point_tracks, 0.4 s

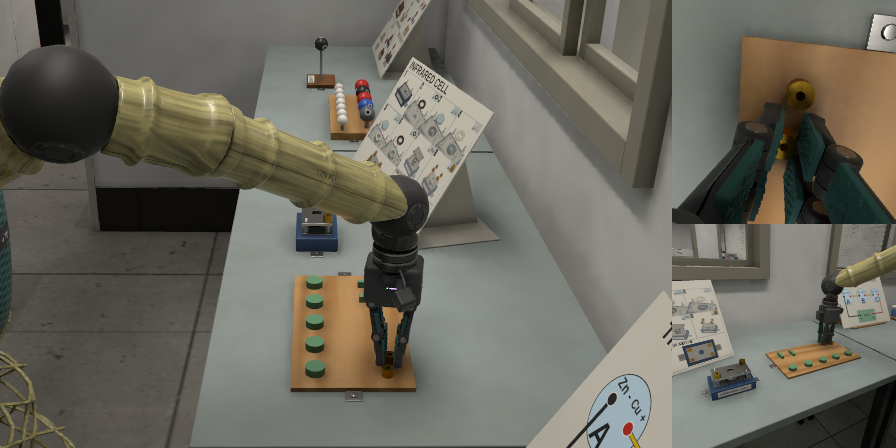R 81 184 1237, -1 90 43, -99 -8 13, 13. Camera 728, 2 -90 -43
0: (392.9, 276.2, 1.185)
1: (400.5, 347.9, 1.235)
2: (378.6, 345.8, 1.239)

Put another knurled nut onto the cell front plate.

0: (390.4, 255.6, 1.184)
1: (393.9, 327.6, 1.235)
2: (380.3, 326.7, 1.236)
